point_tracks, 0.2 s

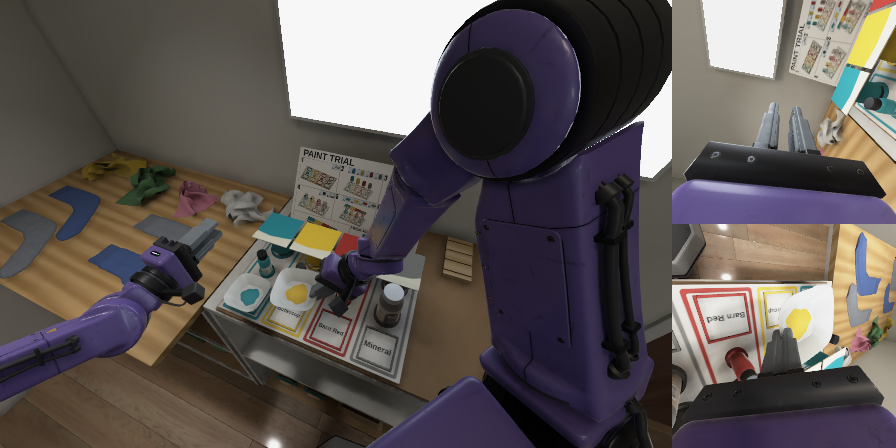R -44 155 597, -58 49 65, -79 -53 -31, 2. L -253 12 530, 37 -65 66, 0 71 70, 18. Base. Camera 684, 0 -71 -70
0: (348.2, 271.6, 0.519)
1: (319.8, 293.2, 0.601)
2: (311.8, 288.8, 0.594)
10: (162.2, 275.6, 0.451)
11: (213.2, 235.4, 0.544)
12: (206.8, 222.3, 0.517)
base: (0.000, 0.000, 0.000)

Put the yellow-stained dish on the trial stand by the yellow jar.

0: (331.2, 291.5, 0.553)
1: (307.3, 305.9, 0.641)
2: (300.7, 301.3, 0.636)
10: (162.4, 275.5, 0.452)
11: (213.3, 235.4, 0.544)
12: (207.0, 222.3, 0.517)
